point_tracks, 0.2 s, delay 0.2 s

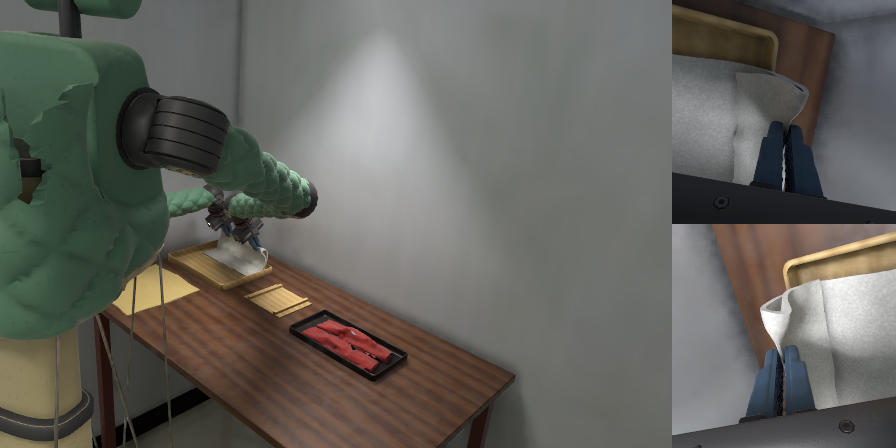R -297 84 2155, 26 70 67, -62 65 -44, 5. L -419 33 2255, 17 66 74, 67 -62 40, 5. Base. Camera 957, 9 -93 -35
0: (244.0, 223.0, 2.075)
1: (257.9, 243.2, 2.160)
2: (253.4, 247.6, 2.149)
10: (218.2, 210.9, 2.167)
11: (230.2, 229.6, 2.260)
12: (225.5, 233.5, 2.250)
base: (0.000, 0.000, 0.000)

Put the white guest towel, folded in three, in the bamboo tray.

0: (238.7, 227.2, 2.061)
1: (253.9, 246.2, 2.149)
2: (249.8, 250.6, 2.139)
10: (212.7, 214.9, 2.154)
11: (226.1, 232.5, 2.249)
12: (221.9, 236.3, 2.241)
